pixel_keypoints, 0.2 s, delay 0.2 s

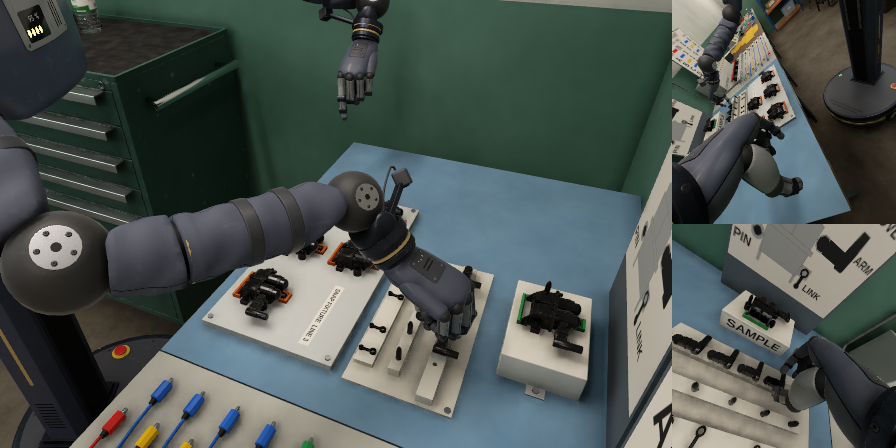R 145 138 675, 14 78 61, 87 20 -46, 11, tips 15 28 124, 15 66 125, 6 44 74, -10 41 66, -22 39 60. L 32 -258 1093, 2 81 58, 34 -55 76, 45, tips 15 -6 124, 15 -88 126, 6 -44 74, -10 -40 66, -22 -39 60. Base. Camera 552, -2 -81 -59

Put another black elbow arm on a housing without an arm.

R606569525594656524618668521t500501500i500501501m500500500r500500500l500500500 L513241500519314502509333498t500500500i500500500m500500499r500500500l500500500 B500500500
